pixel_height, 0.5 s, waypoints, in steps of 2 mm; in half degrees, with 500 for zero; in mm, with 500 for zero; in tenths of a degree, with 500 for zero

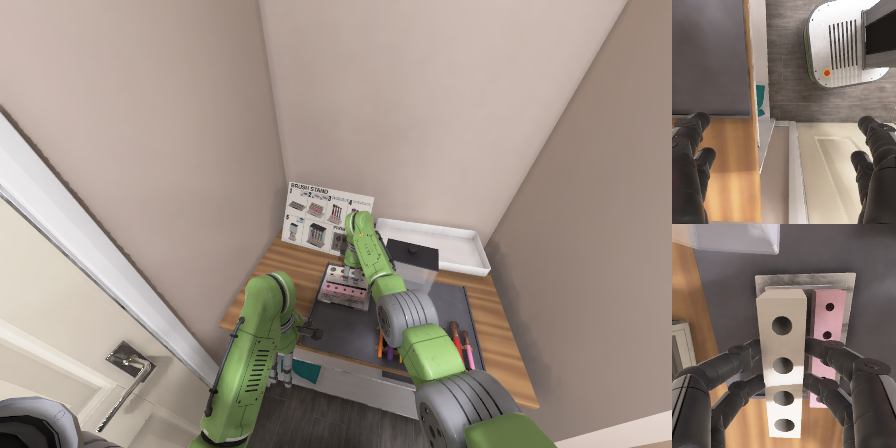R 63 681 548, -4 100 6, -25 5 -97, 30, tips 18 -23 146, 18 23 146, -18 22 147, -18 -24 146. L -110 619 252, 5 100 3, -26 4 -96, 126, tips 18 74 147, 18 -74 147, -18 -74 147, -18 74 147. Base. Camera 1606, 0 63 78, 100 0 0

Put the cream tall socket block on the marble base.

R351274458501500500486t500517494i500475489m500475489r500524490 L293348493500500500500 B500500500
